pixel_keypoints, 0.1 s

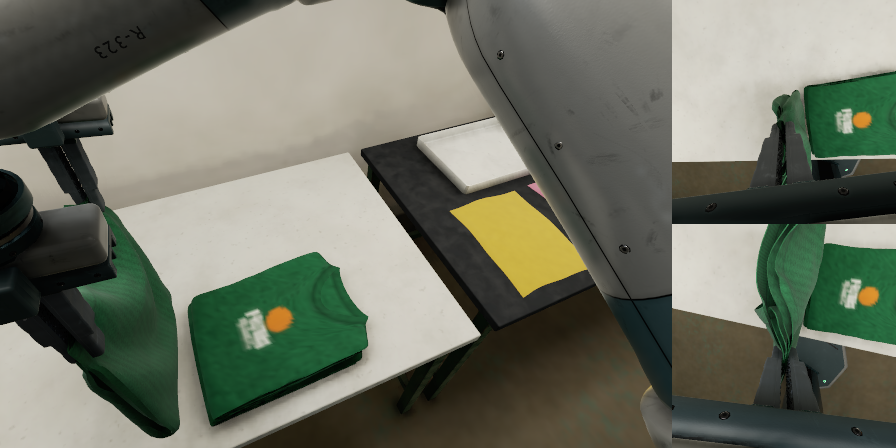R -264 126 346, -13 70 70, 90 -22 38, 7. L -361 -31 487, -13 70 70, 90 -22 38, 6. Base. Head 0 48. Camera 736, 0 -67 -75

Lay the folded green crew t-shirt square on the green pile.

R203602564239701543263690540 L226385542265485528250488532 B500500500
